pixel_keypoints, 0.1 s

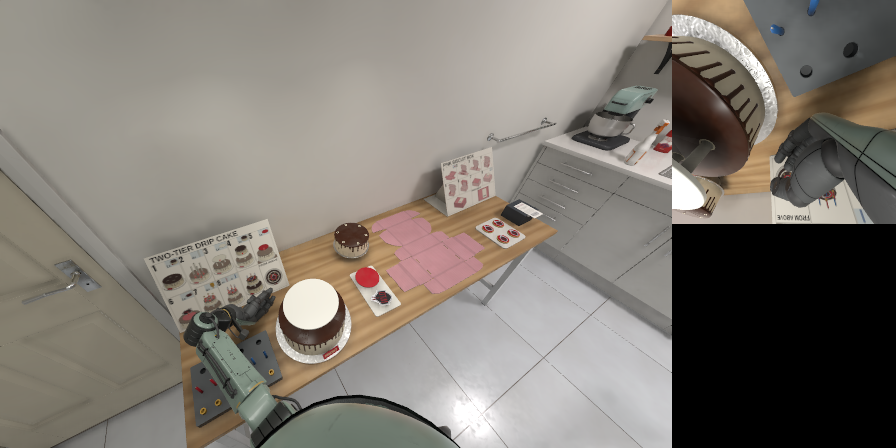R -247 263 889, 53 -52 67, -16 71 68, 21, tips 19 36 149, 31 77 151, 8 75 150, -13 48 79. Base. Head 13 42. Camera 1667, 0 -74 -67

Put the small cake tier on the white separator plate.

R407643500432597488433612511t499466502i495535501m499477463r499500499 B500500500 E500500
